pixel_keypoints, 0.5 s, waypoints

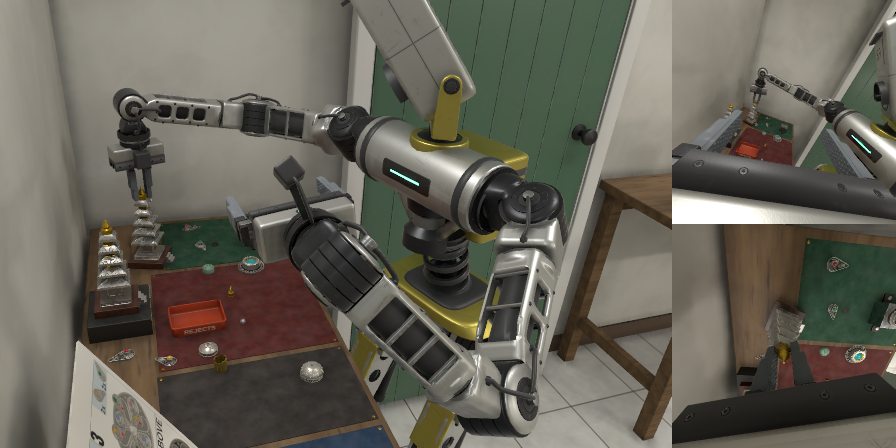R -448 -71 1314, -4 88 47, 80 -25 54, 20. L -73 -35 727, -37 -39 84, 92 -23 30, 110. Base. Camera 750, 6 -89 -46

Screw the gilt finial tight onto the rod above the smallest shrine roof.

R300382501303453512310456490 L473514500 B500500500
